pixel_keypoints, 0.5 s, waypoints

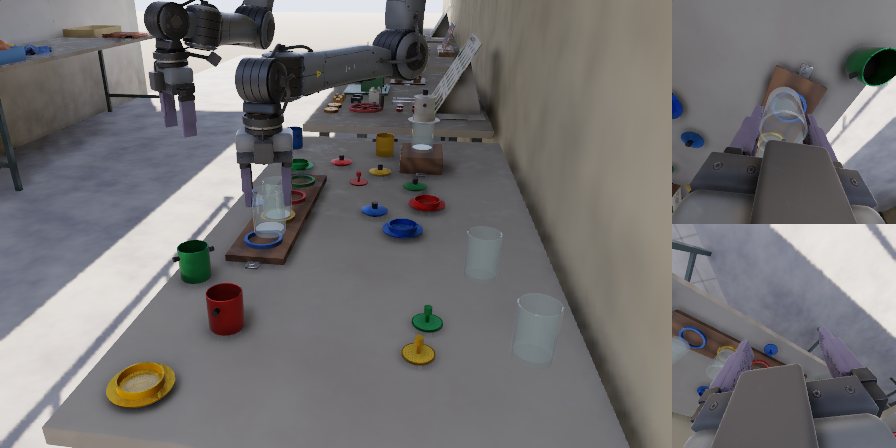R -330 -208 1157, 0 91 41, -59 -33 74, 94. L -122 -47 984, 1 91 41, -100 3 -6, 58. Base. Camera 469, 0 -91 -41

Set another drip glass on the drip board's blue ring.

R337265500 L421364523405459523443458520 B500500500
